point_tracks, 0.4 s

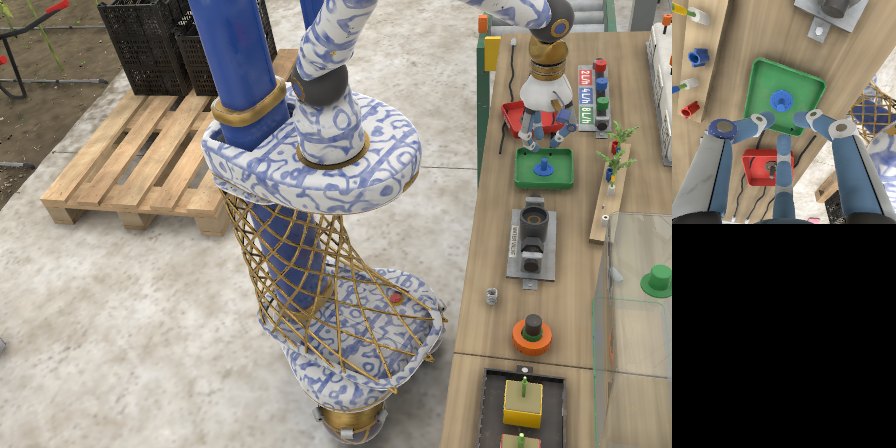R 399 -163 1264, 16 71 68, -90 -18 40, 25, tips 0 -21 147, 18 10 147, -17 10 146. Base. Camera 886, -15 -71 -68
0: (545.4, 85.4, 1.182)
1: (553.8, 140.1, 1.255)
2: (530.0, 137.1, 1.273)
3: (0.000, -0.021, 0.147)
4: (0.018, 0.010, 0.147)
5: (-0.017, 0.010, 0.146)
base: (0.000, 0.000, 0.000)

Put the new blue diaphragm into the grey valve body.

0: (547.0, 88.9, 1.182)
1: (554.5, 144.0, 1.255)
2: (530.6, 140.5, 1.273)
